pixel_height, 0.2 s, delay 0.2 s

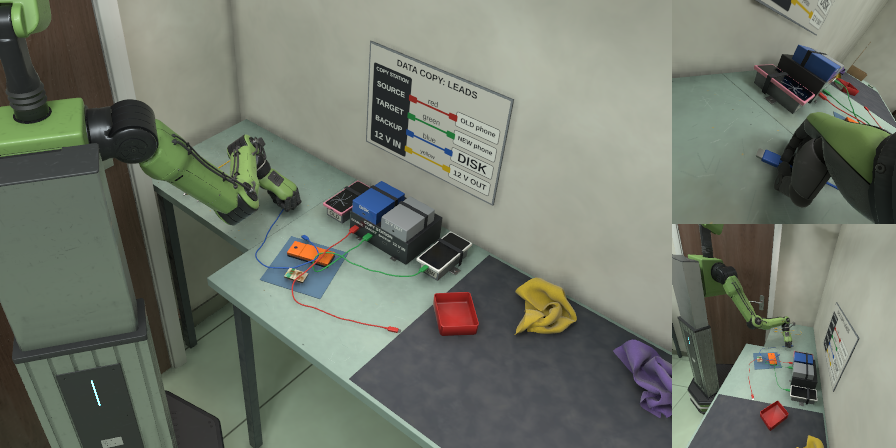R -130 1309 1619, 6 99 12, 90 0 -43, 0, tips 17 37 106, 19 52 108, 7 44 72, -10 41 64. Base. Camera 1305, 1 65 76, 100 -1 0

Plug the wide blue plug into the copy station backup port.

R287185072501493490501t500504498i501496498m500500499r500500500 B500500500
